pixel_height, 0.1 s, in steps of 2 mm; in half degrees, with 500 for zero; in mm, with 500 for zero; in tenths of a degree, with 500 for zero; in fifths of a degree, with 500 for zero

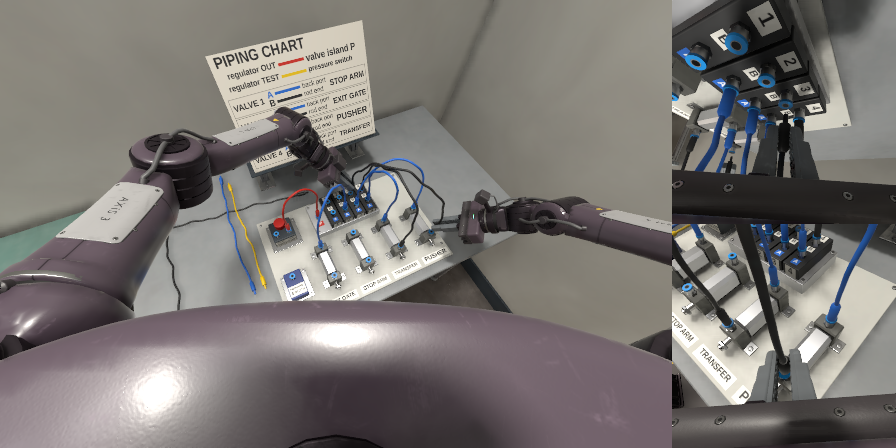R 298 633 329, -68 69 25, 35 0 94, 11. L 43 624 473, 63 77 -7, 9 2 100, 11. Base. Head 0 62. Camera 1567, 0 88 47, 100 0 0

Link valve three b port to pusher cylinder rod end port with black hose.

R436224467500500500489 L348183472500500500489 B500500500 E499500
